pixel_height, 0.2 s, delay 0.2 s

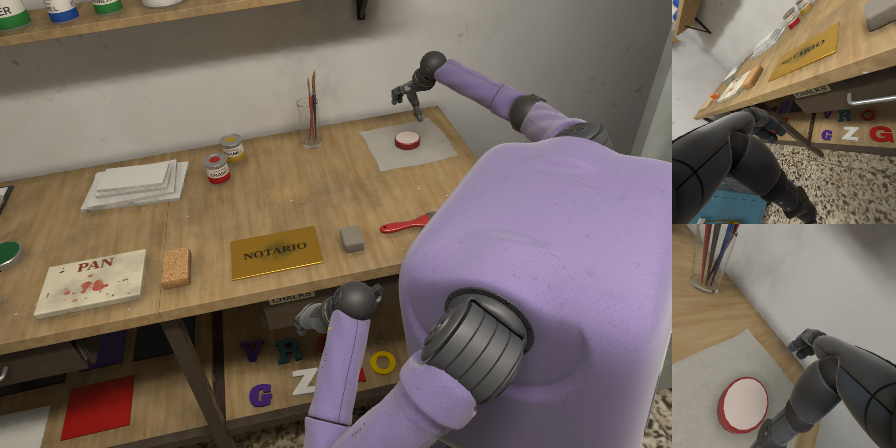R 147 773 1418, -1 100 1, -43 -1 90, 83, tips 17 -24 97, 26 106 97, 7 106 97. L -100 857 670, 0 100 0, 83 0 -56, 83, tips 17 11 104, 26 -92 107, 7 -92 107. Camera 881, -6 64 76, 100 9 0

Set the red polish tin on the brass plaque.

R407129051t500500500i500496504m500496504 L323335024500500500500
